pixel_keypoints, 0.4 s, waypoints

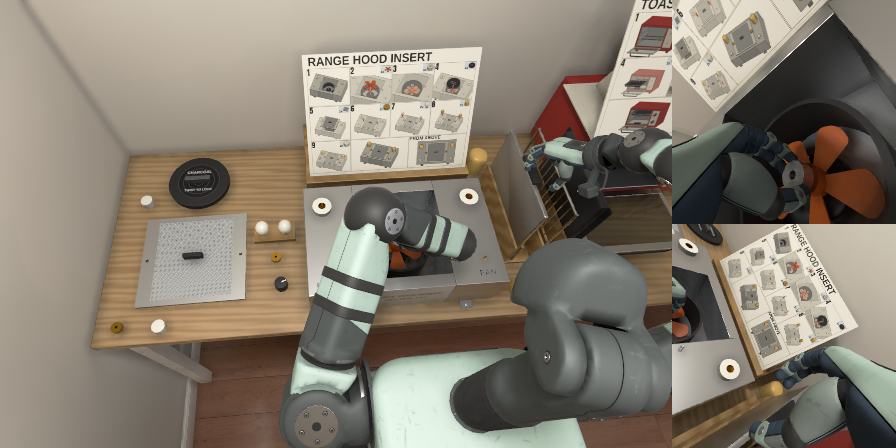R 418 -98 811, -2 48 88, -51 -76 40, 48, tips 12 9 105, 20 69 106, 5 70 105, -8 34 55. L 155 41 1007, -2 49 87, 54 74 -40, 21, tips 12 -22 104, 20 -56 105, 5 -55 105, -8 -34 53. Base. Camera 975, 1 -49 -87

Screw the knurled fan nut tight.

R735368500717447498691408501t500500500i500500500m500500500r500500500 L567487499559530501560516497t501487497i499508498m500507498r500500498 B500500500
